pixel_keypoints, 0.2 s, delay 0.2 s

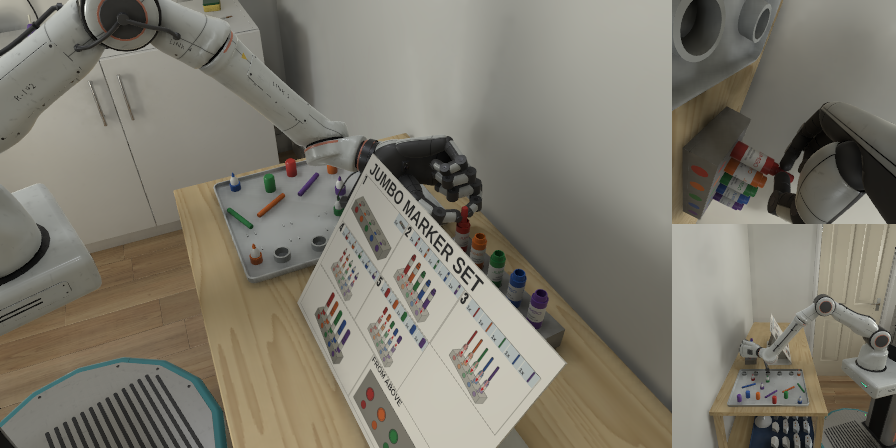R 222 -13 925, 47 65 -60, 88 -35 32, 0, tips 26 52 155, 26 78 157, 9 62 99, -14 58 88, -31 57 80. Base. Camera 715, -6 -77 -64

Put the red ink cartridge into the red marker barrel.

R589424499623490499635483500t499494500i499508500m500500501r500500502l500500501
